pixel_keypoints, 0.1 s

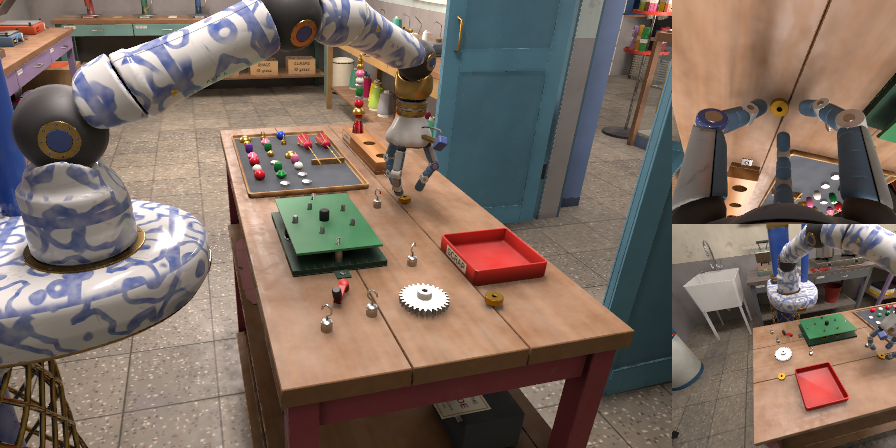R 142 -82 1105, -3 89 45, -100 0 -6, 43, tips 0 -30 147, 24 14 147, -27 15 146. Base. Camera 1300, 2 -90 -44

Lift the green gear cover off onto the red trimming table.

R566327466578416466544414470t500499500i502501500m500500500 B500500500
